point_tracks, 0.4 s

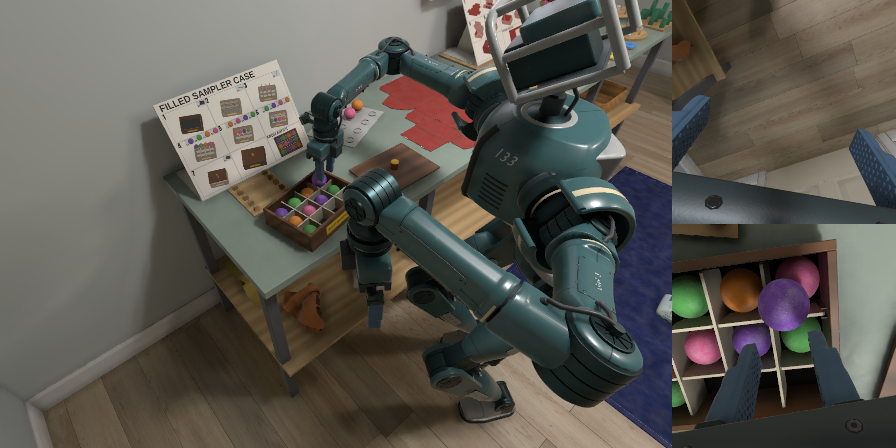R -31 -147 1183, -3 68 73, 56 -60 58, 38. L 56 111 697, 4 70 71, 8 71 -70, 110. Base. Camera 842, -4 -70 -71
0: (324.6, 135.9, 1.095)
1: (318.0, 176.5, 1.166)
2: (329.7, 165.7, 1.200)
10: (369.8, 241.1, 0.611)
11: (373.9, 323.4, 0.651)
12: (363.7, 259.2, 0.742)
base: (0.000, 0.000, 0.000)

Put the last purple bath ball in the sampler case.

0: (315.7, 129.6, 1.104)
1: (309.9, 172.2, 1.170)
2: (326.5, 159.4, 1.209)
